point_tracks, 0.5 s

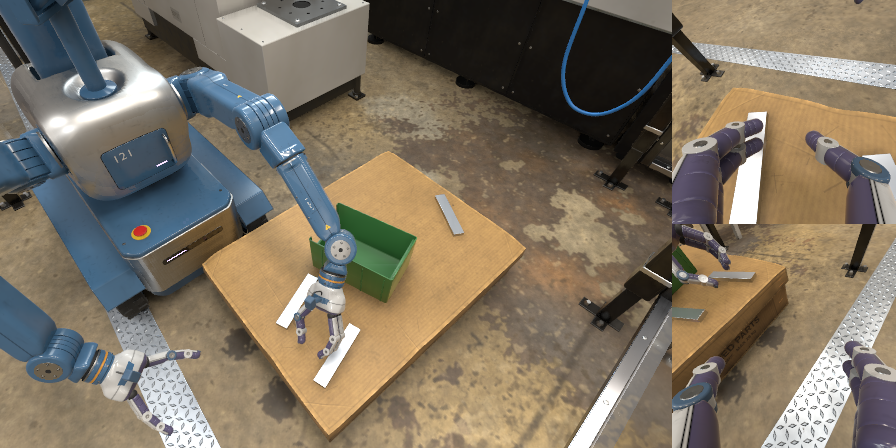R -326 345 795, 74 47 47, -20 83 -51, 126, tips 0 -75 146, 12 74 147, -12 74 147. L -51 273 869, -26 95 15, -82 -30 48, 46, tips 0 32 145, 12 -31 147, -12 -31 147. Camera 1047, 0 -63 -77
0: (119.9, 372.5, 0.738)
1: (192.1, 353.7, 0.832)
2: (162.9, 428.1, 0.757)
3: (0.000, -0.075, 0.146)
4: (0.012, 0.074, 0.147)
5: (-0.012, 0.074, 0.147)
10: (326.1, 294.0, 0.851)
11: (301.2, 336.6, 0.885)
12: (324.2, 349.6, 0.853)
13: (0.000, 0.032, 0.145)
14: (0.012, -0.031, 0.147)
15: (-0.012, -0.031, 0.147)

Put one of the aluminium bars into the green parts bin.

0: (119.9, 372.7, 0.738)
1: (192.1, 353.7, 0.833)
2: (163.0, 428.2, 0.758)
10: (346.7, 295.8, 0.848)
11: (322.5, 339.2, 0.882)
12: (347.3, 351.4, 0.852)
13: (0.000, 0.033, 0.146)
